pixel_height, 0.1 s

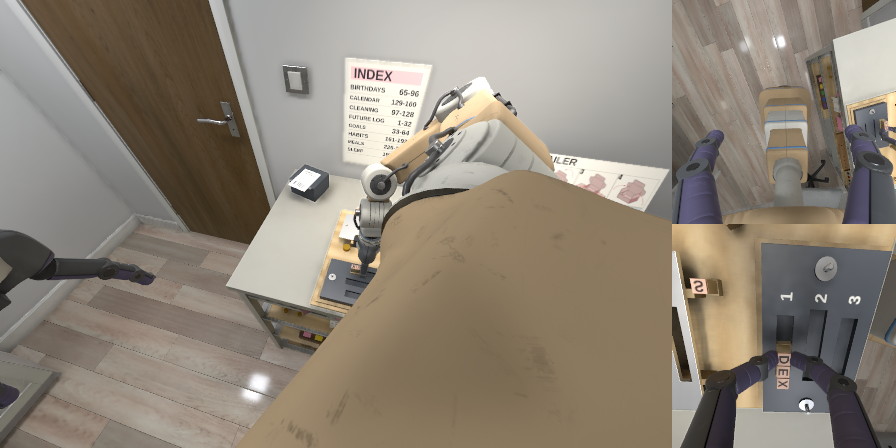R 84 634 361, -1 100 -2, -25 -2 -97, 9, tips 0 -13 146, 0 12 147. L -289 290 88, 0 100 0, 50 0 87, 126, tips 0 75 146, 0 -74 147. Base. Head -60 50. Camera 698, 0 77 64, 100 0 0

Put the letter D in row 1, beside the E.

R363267064500500500501t500498500i500502500 L081327409500500500500 B500500500 E501500
